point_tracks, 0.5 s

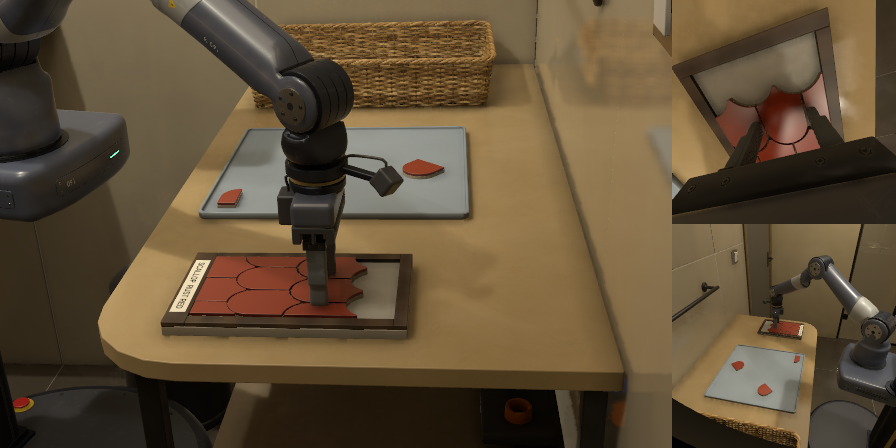R -15 65 1101, 4 90 43, -11 43 -90, 62. Base. Camera 1355, -5 -91 -42
0: (316.9, 184.5, 1.050)
1: (326.5, 262.2, 1.138)
2: (317.6, 296.1, 1.065)
base: (0.000, 0.000, 0.000)

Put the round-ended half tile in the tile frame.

0: (293.7, 131.1, 1.078)
1: (311.4, 213.7, 1.158)
2: (288.2, 237.6, 1.100)
